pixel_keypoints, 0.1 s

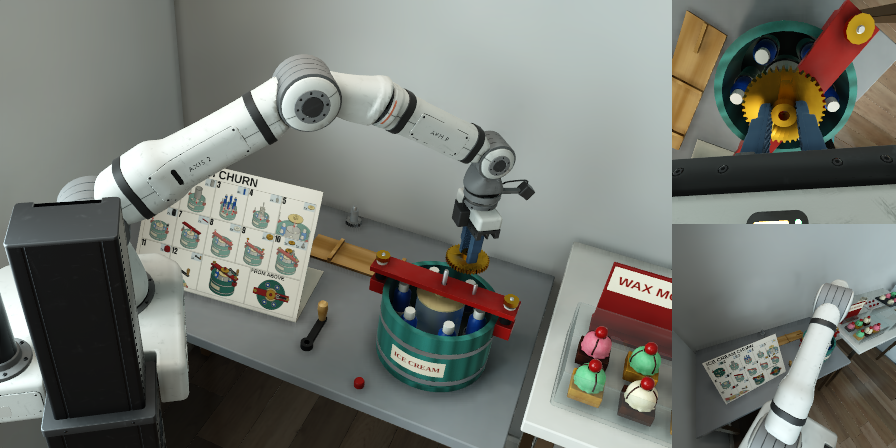R 264 56 1371, -6 80 59, 24 59 -77, 24. Base. Camera 1852, 6 -80 -59

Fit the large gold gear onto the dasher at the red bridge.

R635468499621534497628551501 B500500500
